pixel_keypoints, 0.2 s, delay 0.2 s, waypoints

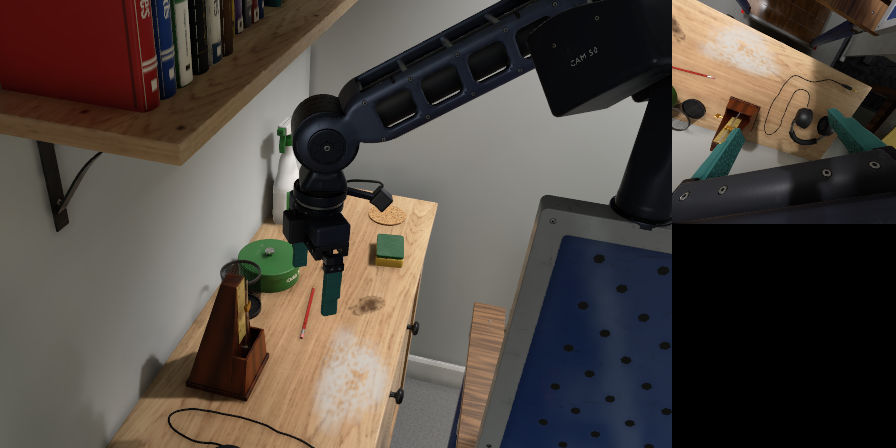R -31 81 892, -8 86 50, 37 49 -79, 110. Camera 871, 6 -84 -53

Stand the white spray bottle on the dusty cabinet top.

R482466518
